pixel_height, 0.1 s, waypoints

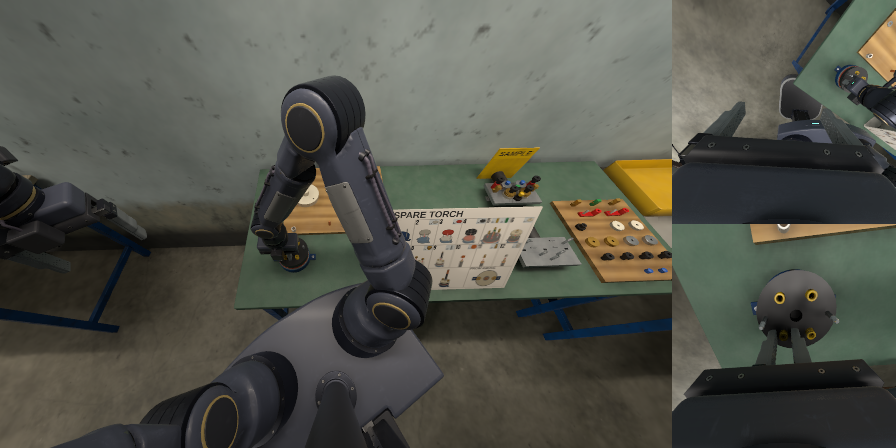R -166 687 288, 0 100 0, 100 0 3, 20. L -408 356 165, 0 100 0, 85 0 52, 110. Base. Head -32 59. Camera 765, 0 86 52, 100 0 0

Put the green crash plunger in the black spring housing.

R284253094500500500499 L101247409500500500500 B500500501 E504497
